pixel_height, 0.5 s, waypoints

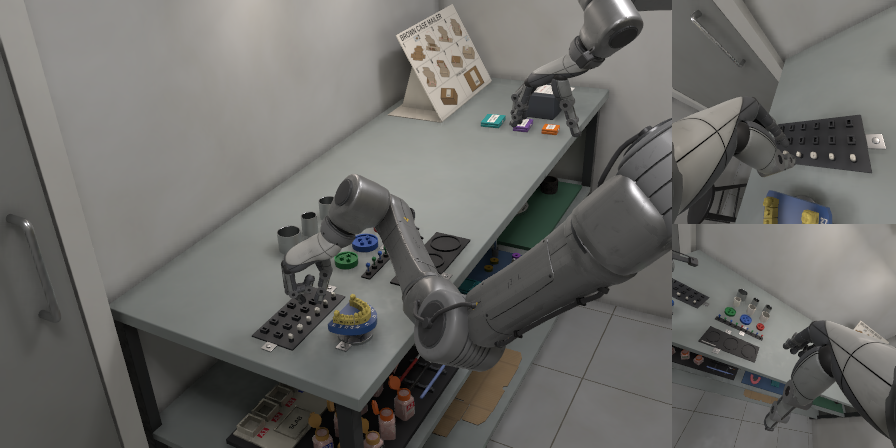R 359 535 1306, 0 100 0, -72 0 70, 104, tips 9 -10 133, 25 112 135, 7 113 135, -11 113 131. L -111 777 1132, 0 100 -1, 100 0 2, 5, tips 16 -35 135, 17 -65 135, 7 -47 81, -10 -43 71. Base. Camera 843, -4 48 88, 100 8 0

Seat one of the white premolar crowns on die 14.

R544124308500500500500 L306307041501521500501t500500500i500500500m500500500r500500500 B500500500
